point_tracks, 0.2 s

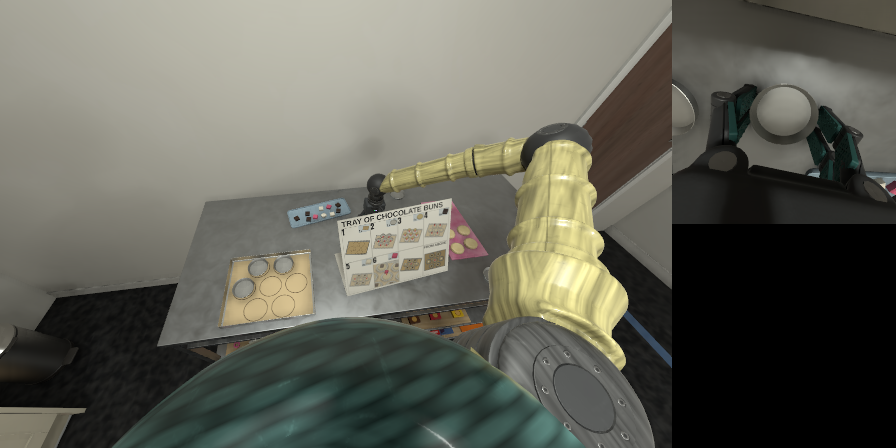R 159 -1 1033, -1 64 77, -99 10 -9, 77. Base. Head -20 50. Camera 1626, 0 -64 -77
0: (373.2, 204.5, 0.940)
1: (379.8, 221.7, 1.037)
2: (359.3, 223.8, 1.028)
base: (0.000, 0.000, 0.000)
head: (-0.349, 0.873)

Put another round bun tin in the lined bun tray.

0: (371.2, 198.6, 0.910)
1: (378.0, 216.9, 1.006)
2: (357.7, 219.0, 0.998)
head: (-0.347, 0.872)
